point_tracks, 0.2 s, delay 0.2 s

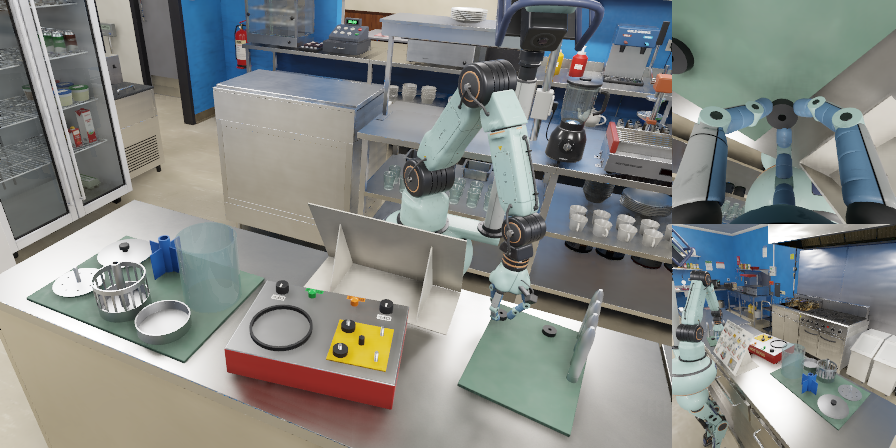R 427 228 1222, -3 86 51, -96 -17 24, 27, tips 0 -22 147, 17 10 146, -19 11 146. Base. Camera 852, 3 -86 -50
0: (510.2, 273.7, 1.162)
1: (509.6, 313.2, 1.217)
2: (490.7, 309.2, 1.228)
3: (0.000, -0.022, 0.147)
4: (0.017, 0.010, 0.146)
5: (-0.019, 0.011, 0.146)
base: (0.000, 0.000, 0.000)

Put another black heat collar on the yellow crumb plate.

0: (488.9, 275.7, 1.101)
1: (486.1, 316.8, 1.156)
2: (472.6, 313.5, 1.165)
3: (0.000, -0.011, 0.142)
4: (0.004, 0.002, 0.139)
5: (-0.006, 0.004, 0.140)
